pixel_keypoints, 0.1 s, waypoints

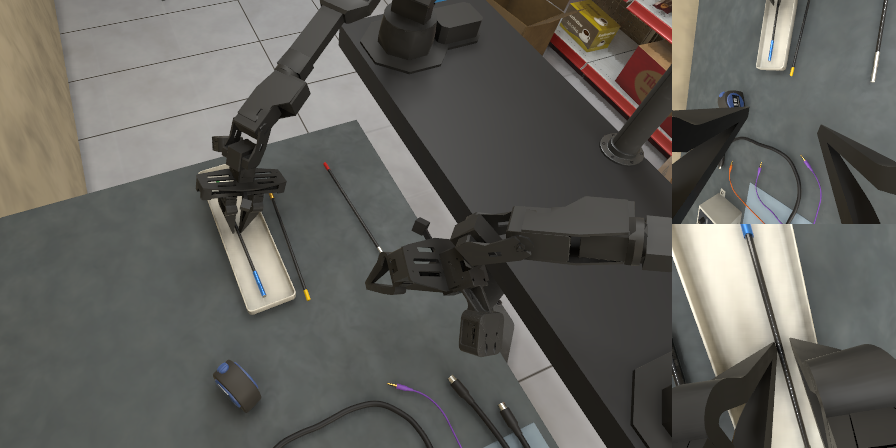R -182 3 847, -24 78 57, -84 12 -52, 14. L 74 84 630, -60 37 71, 78 7 62, 66. Camera 737, 4 -55 -84

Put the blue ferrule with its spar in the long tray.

R408417496410498499389502495 L621548500573590500529591499
